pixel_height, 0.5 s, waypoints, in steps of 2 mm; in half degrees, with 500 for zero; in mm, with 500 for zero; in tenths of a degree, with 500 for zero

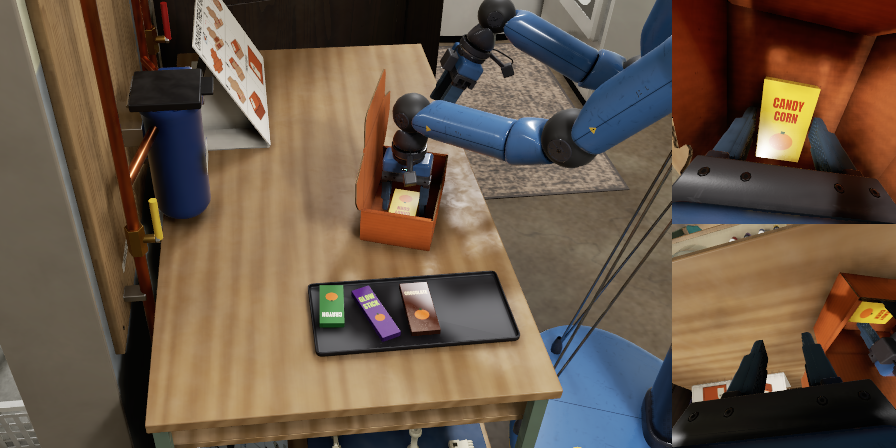R 238 899 1476, -42 91 -2, 8 1 -100, 44. L 155 1023 1273, 0 100 0, -97 0 23, 65. Base. Camera 1822, 1 65 76, 100 -1 0

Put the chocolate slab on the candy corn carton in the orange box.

R439101461 L404192415500500500499 B500500500
